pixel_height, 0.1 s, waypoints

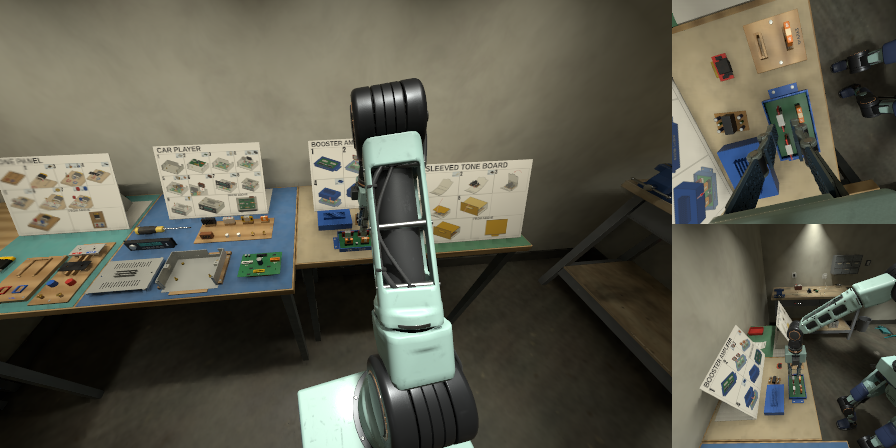R 100 583 603, 0 100 0, 10 0 -100, 25. Base. Head -14 44. Camera 665, 0 69 72, 100 0 0

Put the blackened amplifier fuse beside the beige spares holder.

R359224085501500500500 B499500500 E499500
